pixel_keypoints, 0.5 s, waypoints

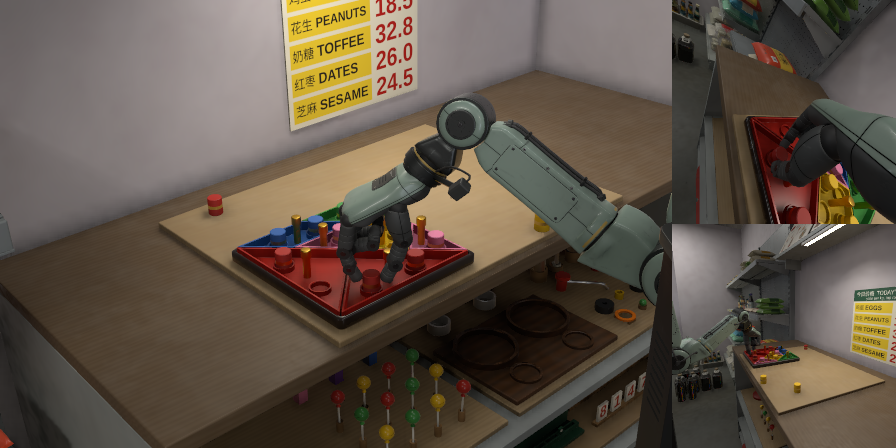R 53 69 1310, 0 89 46, -100 -3 5, 12, tips 20 35 148, 21 79 150, 8 53 81, -14 50 72. Base. Camera 726, -4 -89 -46

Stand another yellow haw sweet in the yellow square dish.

R546432498558544498531542499t500494500i499505500m500501504r500499507 B500500500
